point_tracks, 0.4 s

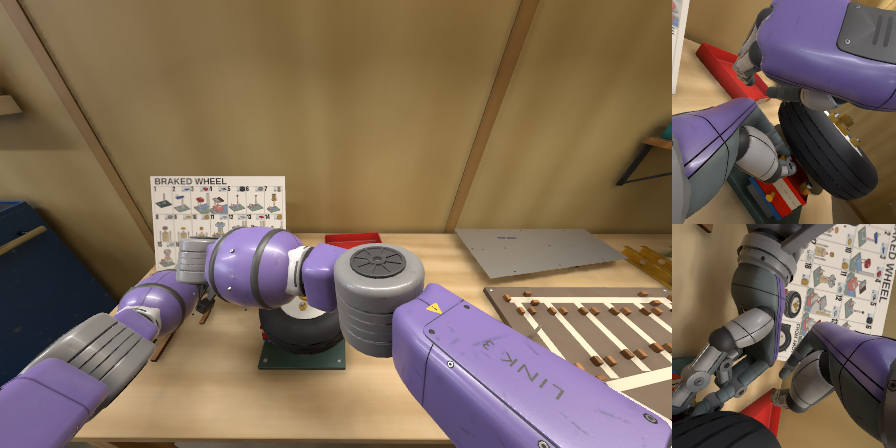R -161 102 575, 66 30 69, -63 -27 73, 8, tips 15 31 124, 15 63 125, 7 43 74, -10 41 66. L -154 185 525, 71 52 -47, -69 38 -62, 0, tips 15 -36 125, 16 -58 125, 7 -45 63, -10 -43 56. Base. Head 0 34. Camera 1357, 0 -83 -57
0: (225.6, 252.9, 0.492)
1: (274.5, 264.9, 0.565)
2: (269.9, 260.6, 0.585)
3: (0.015, 0.031, 0.124)
4: (0.015, 0.063, 0.125)
5: (0.007, 0.043, 0.074)
6: (-0.010, 0.041, 0.066)
10: (242.9, 270.2, 0.582)
11: (265.4, 304.7, 0.519)
12: (272.9, 299.5, 0.532)
13: (0.015, -0.036, 0.125)
14: (0.016, -0.058, 0.125)
15: (0.007, -0.045, 0.063)
16: (-0.010, -0.043, 0.056)
base: (0.000, 0.000, 0.000)
head: (0.001, 0.600)

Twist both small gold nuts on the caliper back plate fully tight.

0: (225.3, 253.0, 0.492)
1: (274.3, 265.0, 0.565)
2: (269.7, 260.7, 0.585)
6: (-0.010, 0.041, 0.065)
10: (242.6, 270.0, 0.582)
11: (264.4, 305.0, 0.517)
12: (273.1, 299.1, 0.532)
13: (0.015, -0.034, 0.125)
14: (0.016, -0.060, 0.126)
15: (0.007, -0.044, 0.064)
16: (-0.010, -0.042, 0.056)
